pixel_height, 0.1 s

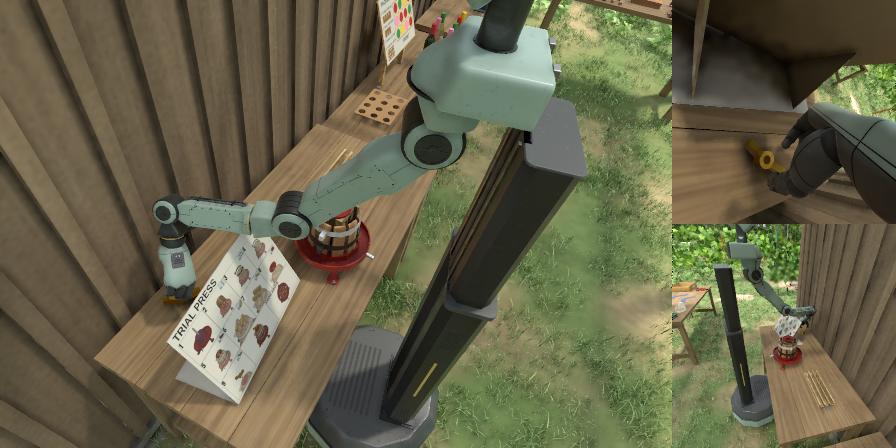R -373 1079 655, -31 95 6, 41 19 -89, 30, tips 20 22 149, 20 90 150, 8 53 89, -13 48 80. Base. Camera 1158, 6 75 65, 100 -8 0

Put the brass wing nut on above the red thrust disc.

R179286076500500500501t500500500i500500500m500500500r500500500 B500500500
